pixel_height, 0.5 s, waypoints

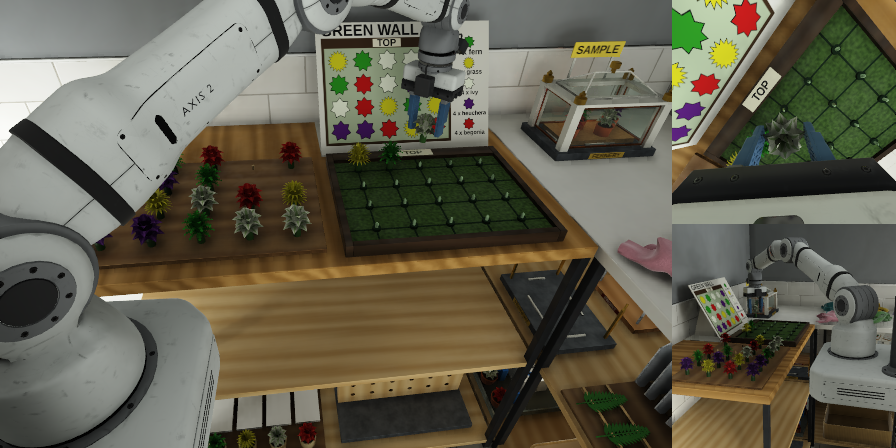R 193 378 809, 0 100 0, 79 0 -62, 51. Base. Camera 499, 1 62 78, 100 -2 0

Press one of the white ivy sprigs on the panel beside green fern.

R426126119500500500490
